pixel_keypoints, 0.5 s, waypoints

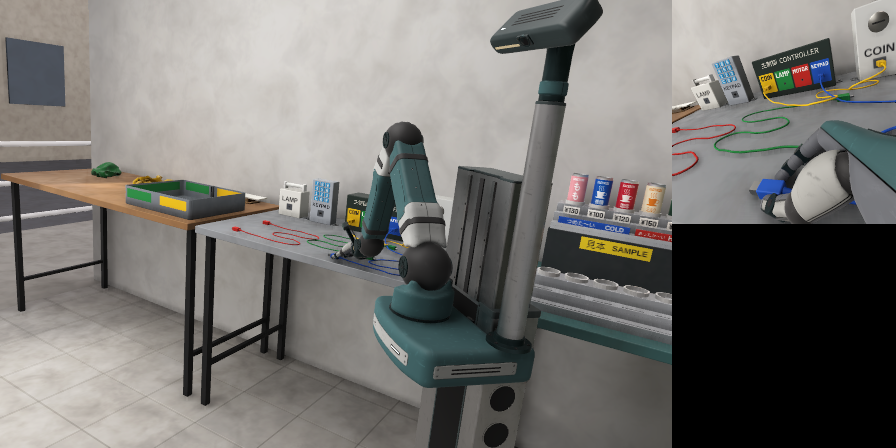R 7 107 1713, -74 37 56, 56 -14 82, 7, tips 16 31 125, 15 63 126, 7 43 75. Base. Camera 1293, 9 -97 -22

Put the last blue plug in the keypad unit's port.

R528527501500547503502545498t502528489i505473489m500500497 B500500500
